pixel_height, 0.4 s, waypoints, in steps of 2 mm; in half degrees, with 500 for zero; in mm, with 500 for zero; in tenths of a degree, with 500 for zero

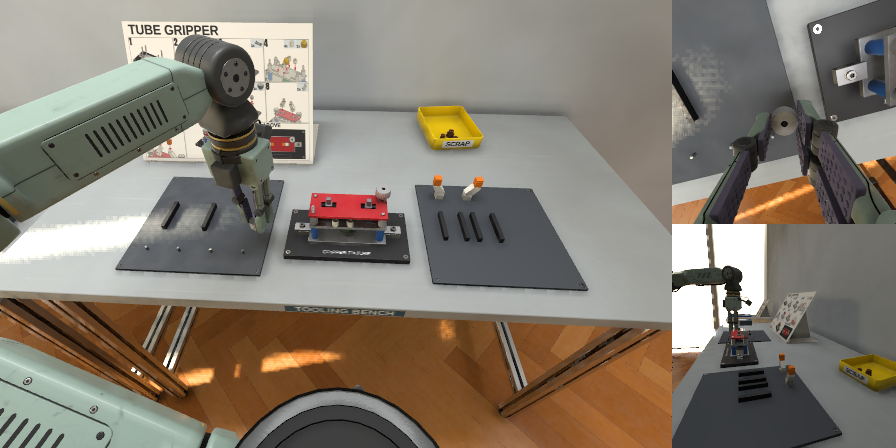R -143 397 389, 0 100 0, 94 0 -34, 24. Base. Camera 1319, 0 73 68, 100 0 0

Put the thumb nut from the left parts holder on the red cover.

R274200479500404500491
